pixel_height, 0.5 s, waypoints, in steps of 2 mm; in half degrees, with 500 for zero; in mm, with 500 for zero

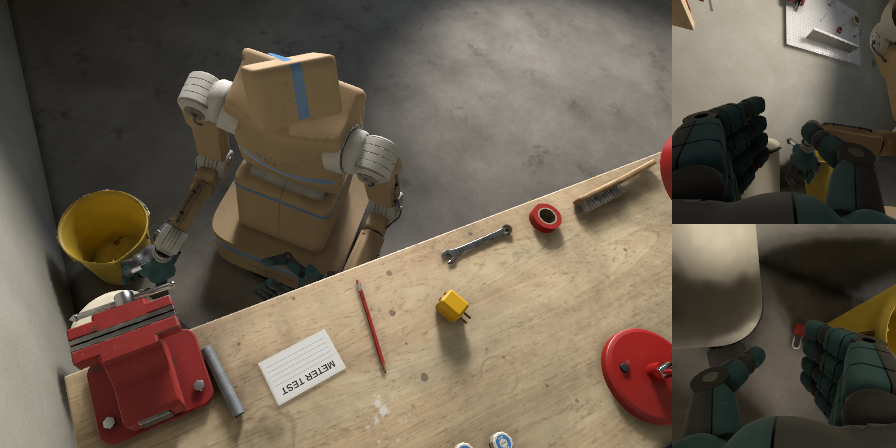R -435 1509 604, -43 88 -18, -64 -15 75, 54, tips 0 -42 181, 43 39 184, 14 39 184, -14 39 184, -43 39 184. L -30 1250 542, -90 -44 0, 0 0 100, 50, tips 0 39 180, 43 -36 184, 14 -36 184, -14 -36 184, -43 -36 184. Camera 1707, 11 86 50, 99 -13 0

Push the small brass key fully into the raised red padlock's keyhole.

R143293047499500500499t500500500i500501501m500501501r500501501l500501501 L268275228500500500499t500500500i500500500m500500500r500500500l500500500
